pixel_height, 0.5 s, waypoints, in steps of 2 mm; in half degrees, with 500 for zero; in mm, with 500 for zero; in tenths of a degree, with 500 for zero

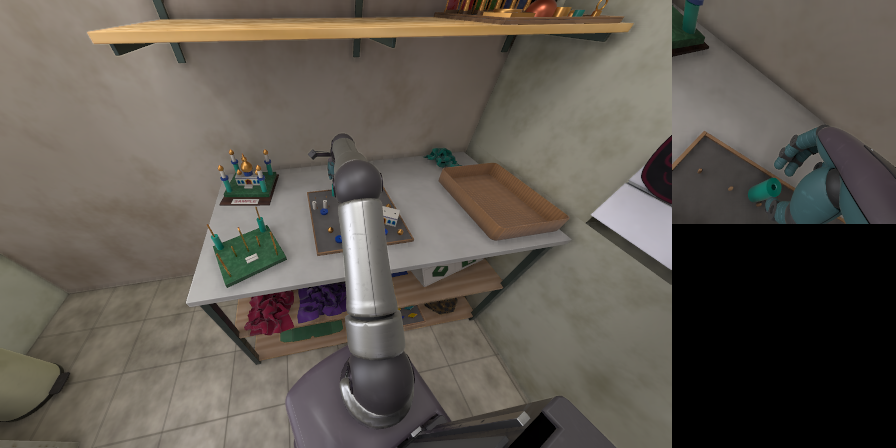R -11 550 822, 0 100 0, -16 0 99, 31, tips 15 24 125, 24 70 125, 6 70 126, -10 40 66, -21 39 59. Base. Camera 1466, 0 71 71, 100 0 0

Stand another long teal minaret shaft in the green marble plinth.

R333184443500501500501t500500500i500500500m500500500r500500500l500500500 B500500500
